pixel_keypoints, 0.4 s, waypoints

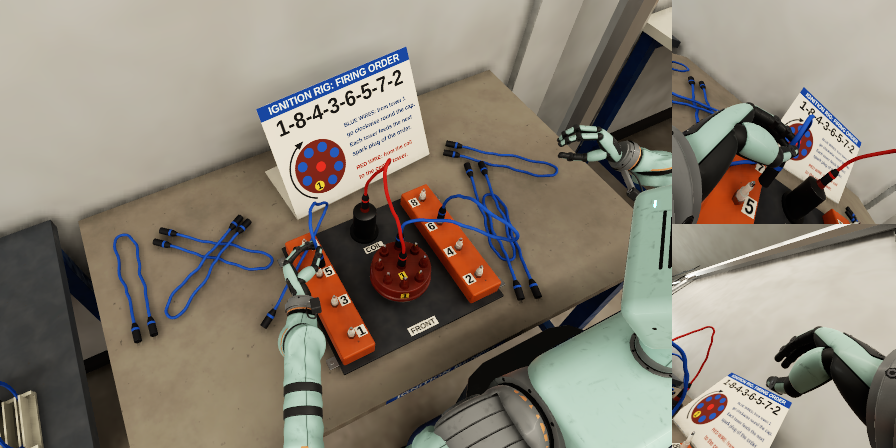R 477 -159 1041, -94 10 33, -31 -69 -65, 22, tips 12 22 104, 20 57 105, 5 57 105. L -44 52 1038, 57 -69 44, 82 47 -32, 3, tips 14 -32 104, 20 -48 106, 6 -46 104. Base. Camera 1052, -3 -56 -83

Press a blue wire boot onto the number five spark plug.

R789372500725399502725372498t500500500i500500500m500501500 L442603508480539507473533503t501483493i498510496m499508496 B500500500
